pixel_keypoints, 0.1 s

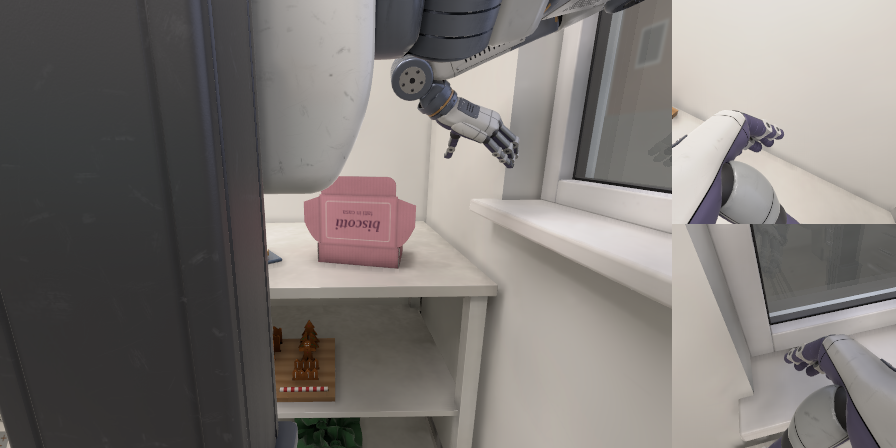R 291 -144 663, 33 59 74, 87 11 -48, 96, tips 15 -12 123, 21 106 124, 4 106 125, -13 107 122, -28 104 102. L -308 -213 845, 80 25 54, 47 28 -84, 96, tips 15 12 123, 21 -106 124, 4 -106 125, -13 -107 122, -28 -104 102. Base. Camera 305, -1 -97 -24

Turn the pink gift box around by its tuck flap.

R639317499610394499671393499 L331348500384379500377375500 B499519459
